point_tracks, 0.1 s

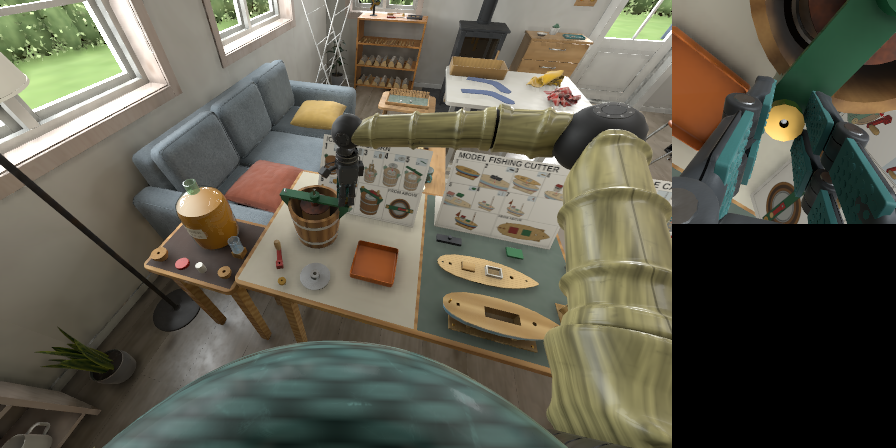R 31 -87 821, 0 66 75, -14 -75 65, 24. Base. Head 1 49. Camera 1538, 0 -66 -75
0: (345.6, 166.3, 0.731)
1: (345.6, 201.2, 0.807)
2: (343.4, 192.1, 0.836)
base: (0.000, 0.000, 0.000)
head: (0.019, 0.854)

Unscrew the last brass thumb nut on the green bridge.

0: (345.5, 166.6, 0.731)
1: (346.0, 198.4, 0.816)
2: (342.5, 194.9, 0.827)
